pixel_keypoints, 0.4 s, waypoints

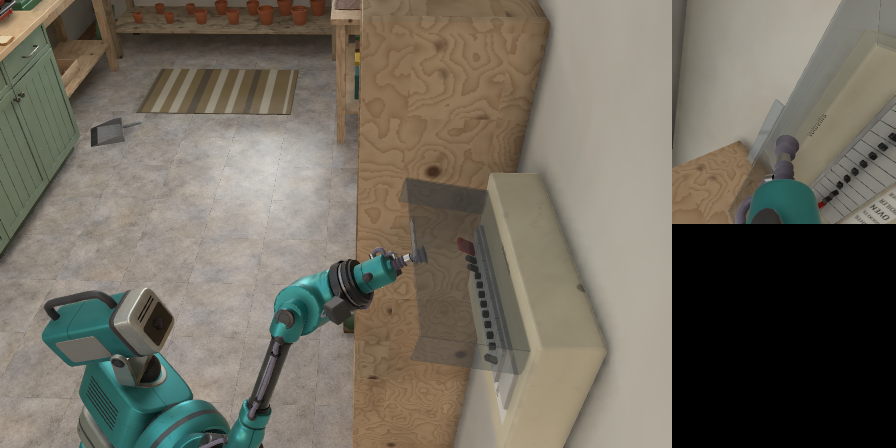R 114 34 754, 83 -41 -39, 41 91 -9, 40. Camera 2122, -1 -76 -65

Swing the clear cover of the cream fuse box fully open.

R513605497583523498602588499
